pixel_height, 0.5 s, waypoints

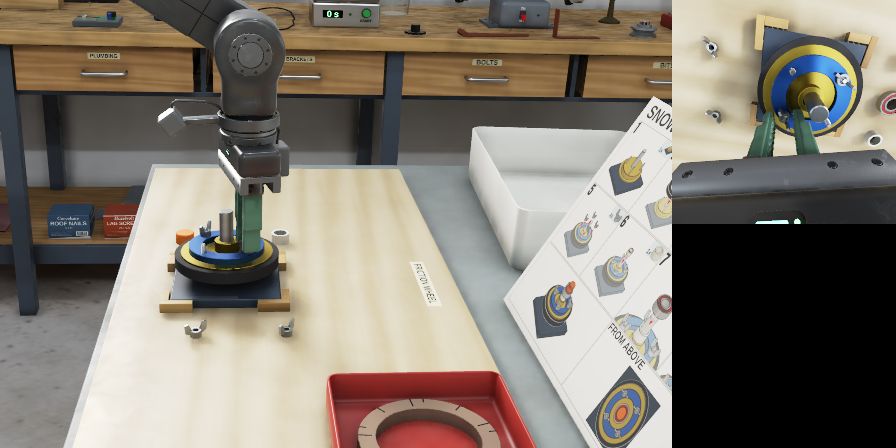R -90 412 985, 0 100 0, -33 0 94, 20. Base. Camera 500, 1 37 93, 100 -4 0

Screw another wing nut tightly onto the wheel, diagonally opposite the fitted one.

R247225101500409500500 B500500500
